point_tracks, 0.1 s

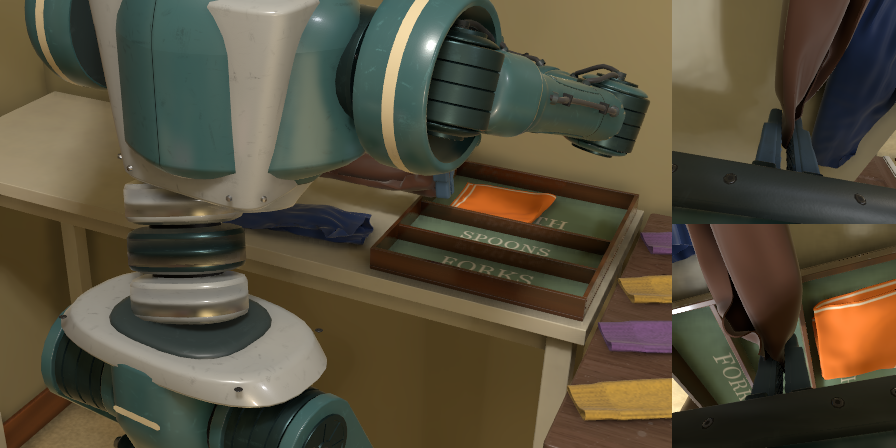R 160 -54 1497, 12 88 46, 43 -46 78, 4. L -54 -102 1585, -9 84 53, -43 45 -78, 7. Base. Camera 719, 1 -89 -46
0: (438.2, 110.9, 1.442)
1: (440.9, 190.3, 1.488)
2: (446.7, 183.1, 1.507)
10: (306.5, 87.7, 1.521)
11: (296.7, 161.3, 1.574)
12: (304.6, 154.5, 1.596)
base: (0.000, 0.000, 0.000)

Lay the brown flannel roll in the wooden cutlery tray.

0: (456.5, 117.0, 1.420)
1: (458.2, 197.6, 1.465)
2: (463.8, 190.3, 1.484)
10: (320.6, 93.8, 1.499)
11: (310.5, 168.2, 1.553)
12: (318.0, 161.5, 1.573)
